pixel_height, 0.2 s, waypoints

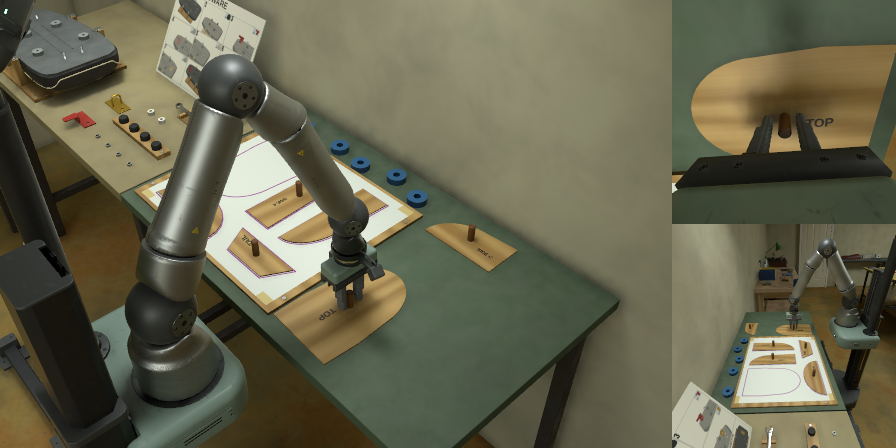R -3 1095 1028, 0 100 0, -76 0 -65, 32. Base. Camera 1119, -2 65 76, 100 3 0

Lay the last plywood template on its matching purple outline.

R349298025500500500468 B500500500
